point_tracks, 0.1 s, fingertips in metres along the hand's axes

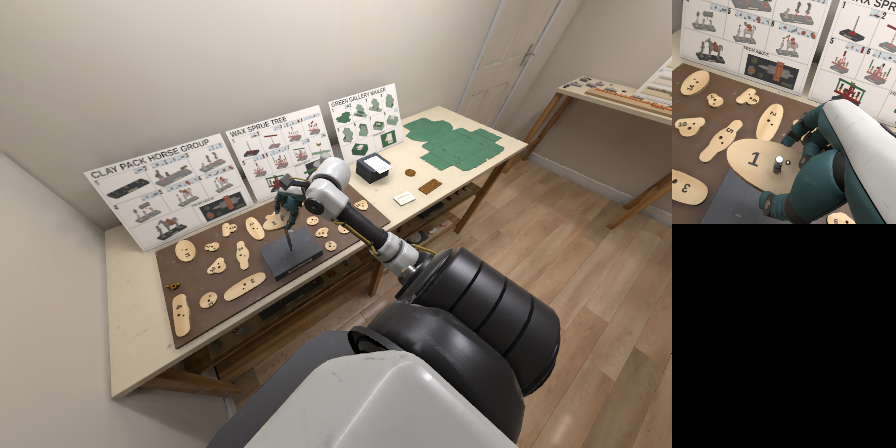R -153 -17 648, -38 77 51, -58 -63 52, 33, tips 15 14 125, 15 80 125, 6 43 68, -10 41 60, -22 41 54. Base. Head -45 50. Camera 694, 0 -64 -77
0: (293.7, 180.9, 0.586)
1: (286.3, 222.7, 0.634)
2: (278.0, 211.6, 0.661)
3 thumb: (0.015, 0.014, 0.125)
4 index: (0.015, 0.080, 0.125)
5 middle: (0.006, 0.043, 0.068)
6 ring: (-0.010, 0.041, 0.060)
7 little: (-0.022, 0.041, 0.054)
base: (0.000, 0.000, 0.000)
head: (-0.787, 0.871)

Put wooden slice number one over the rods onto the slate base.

0: (295.4, 190.5, 0.612)
1: (286.9, 228.3, 0.663)
2: (281.2, 220.5, 0.683)
3 thumb: (0.016, 0.026, 0.123)
4 index: (0.016, 0.067, 0.124)
5 middle: (0.006, 0.043, 0.065)
6 ring: (-0.010, 0.042, 0.058)
7 little: (-0.022, 0.042, 0.052)
head: (-0.786, 0.872)
